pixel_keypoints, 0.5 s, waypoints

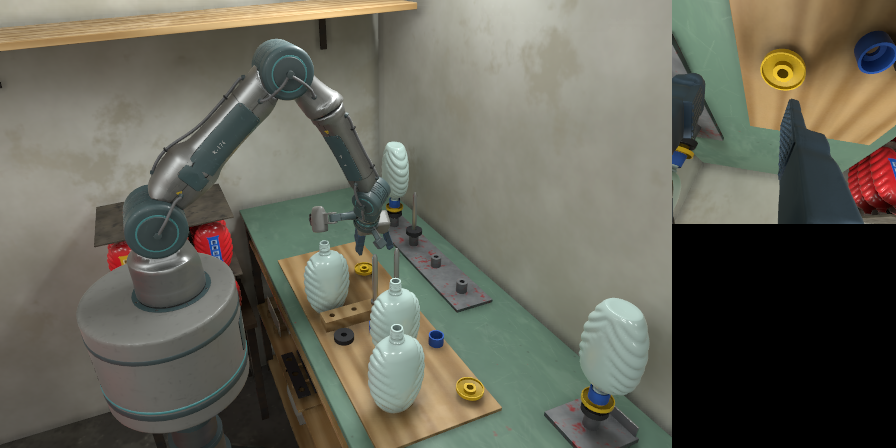R 73 69 1438, -5 56 83, -98 13 -15, 70. Base. Camera 867, -5 -87 -49

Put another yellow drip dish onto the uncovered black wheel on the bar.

R522515506534547504503553504 B500500500
